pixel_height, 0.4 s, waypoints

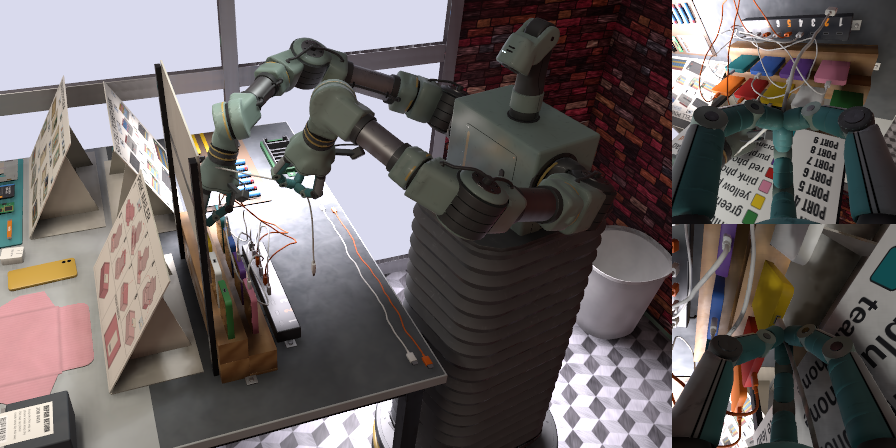R -256 868 1198, -28 95 -11, -93 -30 -19, 0, tips 0 -8 146, 7 4 147, -7 4 147. L -59 729 1122, -30 90 33, 64 44 -63, 0, tips 0 7 134, 7 -4 134, -6 -5 134. Base. Camera 1116, 2 59 81, 100 -3 0

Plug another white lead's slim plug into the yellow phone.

R207223235500500500500t500507496i489494494m511494493 L294186388500500500501t500493495i492505494m508505494
